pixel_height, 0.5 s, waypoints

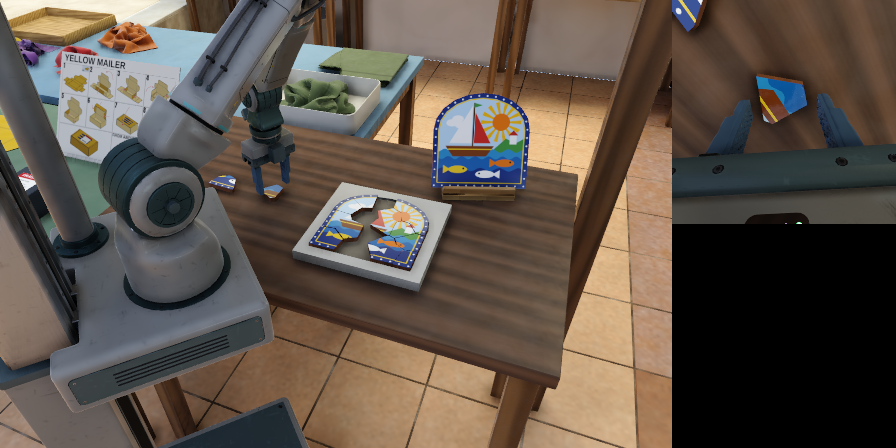R -169 657 995, 0 100 0, 78 0 63, 60. Base. Camera 690, -2 62 79, 100 3 0

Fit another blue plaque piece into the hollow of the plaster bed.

R272187021500500500473 B500500500
